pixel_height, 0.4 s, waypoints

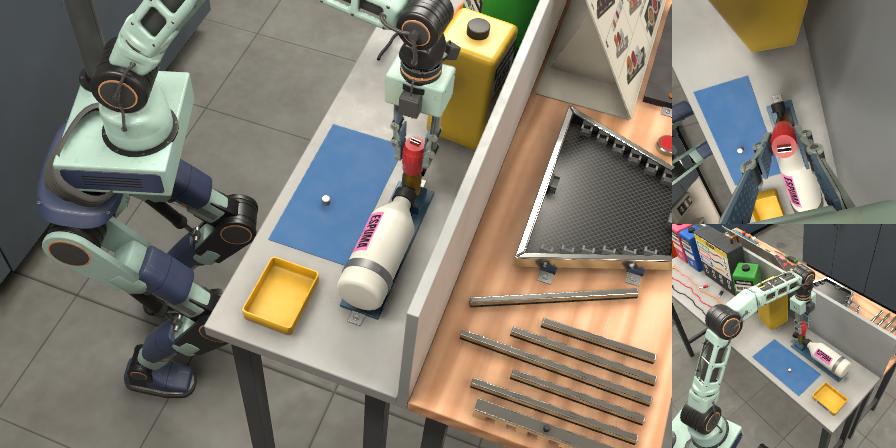R 125 1132 991, 1 100 -2, 92 -1 -40, 36. Base. Camera 1278, -1 80 60, 100 1 0

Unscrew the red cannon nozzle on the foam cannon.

R413150146501399503491 B500500500
